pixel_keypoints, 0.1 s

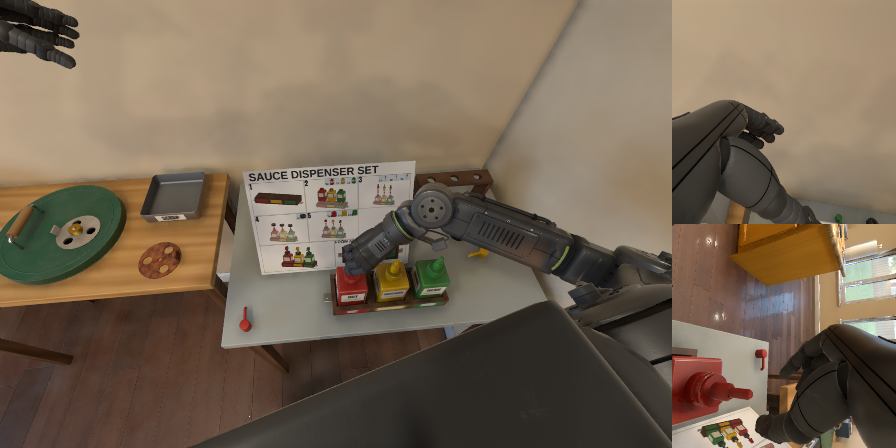R 40 73 604, -39 19 90, -64 65 -42, 25, tips 12 13 105, 13 65 105, 5 37 62, -8 34 55, -19 34 49. L -308 -209 330, 73 4 68, 44 73 -52, 81, tips 13 10 103, 18 -89 104, 3 -89 105, -11 -90 102, -24 -88 86. Base. Head -20 56. Camera 768, 0 -56 -83

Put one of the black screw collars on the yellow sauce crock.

R550542500525539502510564498t500495501i501507502m500501509r500500500l500500499 L095135501 B500500500
